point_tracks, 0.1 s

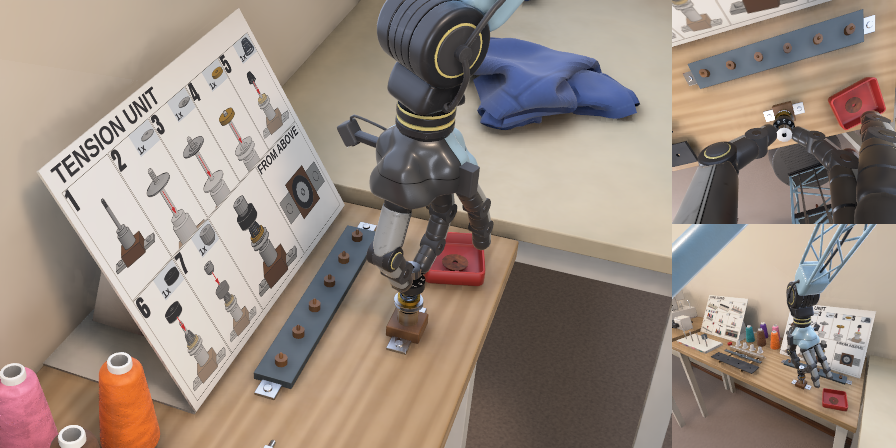R 85 45 1116, -2 81 58, 62 -44 64, 16, tips 0 -21 176, 30 106 171, 0 19 178, -30 97 175. Camera 778, 2 -82 -58
0: (419.7, 172.2, 1.046)
1: (402.4, 271.0, 1.104)
2: (421.1, 255.6, 1.128)
3: (0.000, -0.021, 0.176)
4: (0.030, 0.106, 0.171)
5: (0.000, 0.019, 0.178)
6: (-0.030, 0.097, 0.175)

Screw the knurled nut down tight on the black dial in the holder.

0: (418.1, 172.4, 1.046)
1: (402.4, 265.8, 1.112)
2: (418.9, 260.6, 1.121)
3: (0.000, -0.016, 0.173)
5: (0.000, 0.010, 0.175)
6: (-0.030, 0.095, 0.176)
